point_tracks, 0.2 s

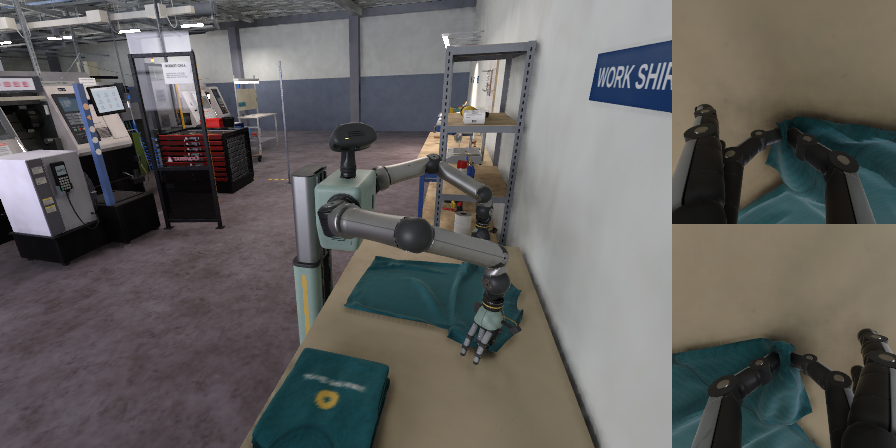R 480 387 1134, 3 93 36, -83 23 -51, 2, tips 0 -12 142, 23 86 141, 0 8 143, -23 86 141. L 681 154 1700, 3 93 36, 36 33 -88, 1, tips 0 11 142, 23 -84 143, 0 -8 143, -23 -78 145. Base. Camera 822, -3 -93 -36
0: (490.3, 312.8, 1.091)
1: (487.8, 343.0, 1.140)
2: (483.5, 345.8, 1.129)
3: (0.000, -0.012, 0.142)
4: (0.023, 0.086, 0.141)
5: (0.000, 0.008, 0.143)
6: (-0.023, 0.086, 0.141)
10: (480.6, 232.0, 1.656)
11: (479.2, 256.1, 1.691)
12: (476.1, 254.3, 1.709)
13: (0.000, 0.011, 0.142)
14: (0.023, -0.084, 0.143)
15: (0.000, -0.008, 0.143)
16: (-0.023, -0.078, 0.145)
base: (0.000, 0.000, 0.000)

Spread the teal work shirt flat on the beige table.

0: (490.3, 312.8, 1.091)
1: (491.1, 340.8, 1.149)
2: (480.1, 348.1, 1.120)
3: (0.000, -0.029, 0.145)
4: (0.023, 0.101, 0.131)
5: (0.000, 0.028, 0.147)
6: (-0.023, 0.102, 0.130)
10: (480.6, 231.9, 1.657)
11: (479.1, 256.0, 1.691)
12: (476.2, 254.3, 1.708)
13: (0.000, -0.014, 0.128)
14: (0.023, -0.089, 0.140)
15: (0.000, 0.027, 0.119)
